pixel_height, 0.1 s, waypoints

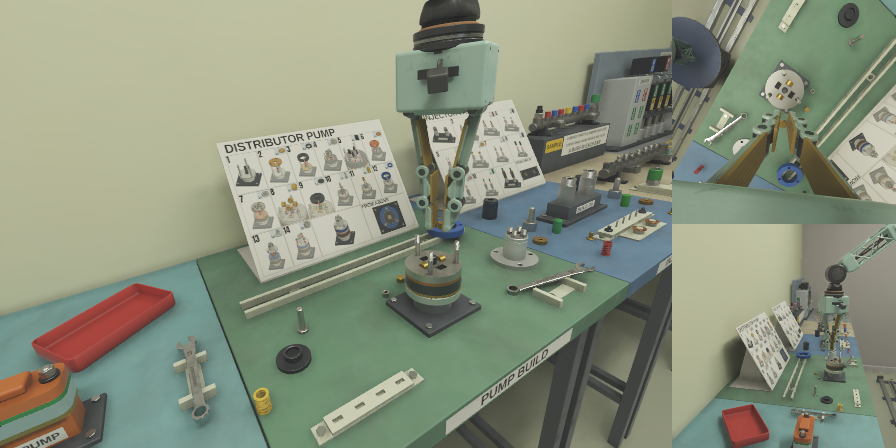R 152 198 495, -1 100 1, -84 -1 54, 14. Base. Camera 344, -3 37 93, 100 9 0

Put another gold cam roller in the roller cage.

R447211158500437499498 B500500500
